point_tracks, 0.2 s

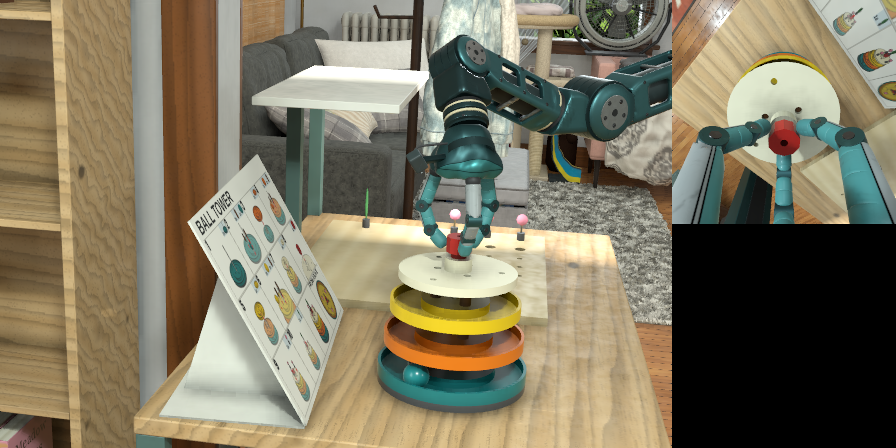R 170 22 1338, -4 96 27, -14 -27 95, 34, tips 0 -26 152, 22 13 152, -22 13 152. Base. Camera 585, 3 -96 -27
0: (465.4, 153.1, 1.305)
1: (464.2, 244.8, 1.312)
2: (453.9, 233.3, 1.364)
3: (0.000, -0.026, 0.152)
4: (0.022, 0.013, 0.152)
5: (-0.022, 0.013, 0.152)
base: (0.000, 0.000, 0.000)

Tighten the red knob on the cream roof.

0: (465.4, 152.5, 1.305)
1: (465.2, 241.9, 1.322)
2: (452.8, 234.9, 1.353)
3: (0.000, -0.016, 0.148)
4: (0.008, 0.005, 0.146)
5: (-0.008, 0.005, 0.146)
